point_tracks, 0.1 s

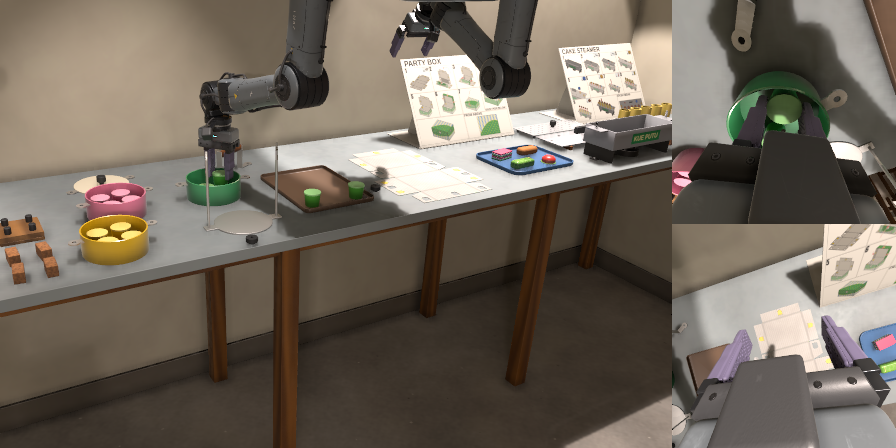R 213 -503 1965, -26 54 80, 91 -13 39, 94. L -306 -134 1786, -4 91 40, 94 17 -29, 43. Base. Camera 1469, 4 -91 -41
0: (423.8, 17.3, 1.869)
1: (391.3, 50.2, 1.943)
2: (425.6, 49.0, 1.987)
10: (217.6, 127.8, 1.737)
11: (229.7, 173.8, 1.776)
12: (208.4, 170.3, 1.795)
base: (0.000, 0.000, 0.000)

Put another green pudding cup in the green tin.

10: (217.6, 132.1, 1.742)
11: (231.4, 178.2, 1.780)
12: (206.8, 174.0, 1.801)
